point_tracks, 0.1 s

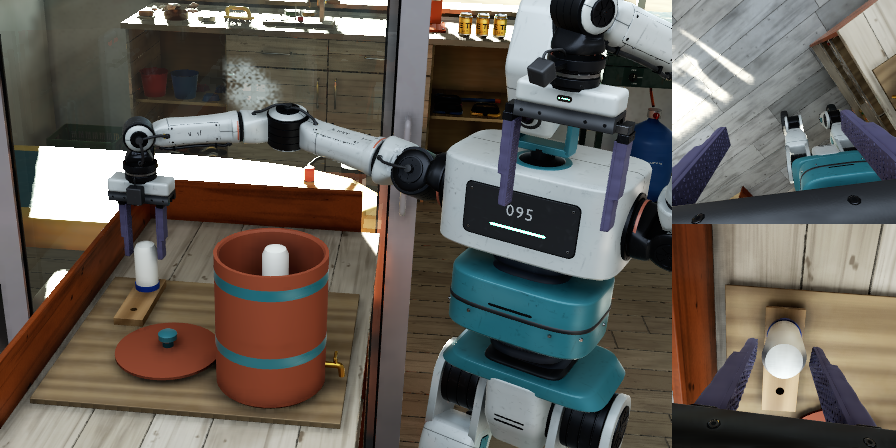R -404 56 1903, -3 91 41, 99 10 -14, 61. L 287 -22 1174, -3 91 40, -84 -25 49, 128. Base. Camera 945, 3 -91 -40
0: (141.3, 197.3, 1.854)
1: (126.3, 247.7, 1.909)
2: (162.6, 251.6, 1.897)
10: (566.8, 118.0, 1.125)
11: (501.8, 193.3, 1.210)
12: (610.2, 220.1, 1.137)
base: (0.000, 0.000, 0.000)

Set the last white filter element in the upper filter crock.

0: (141.3, 197.3, 1.855)
1: (127.6, 247.9, 1.909)
2: (161.3, 251.5, 1.898)
10: (566.9, 118.0, 1.125)
11: (501.9, 193.3, 1.210)
12: (610.3, 220.1, 1.137)
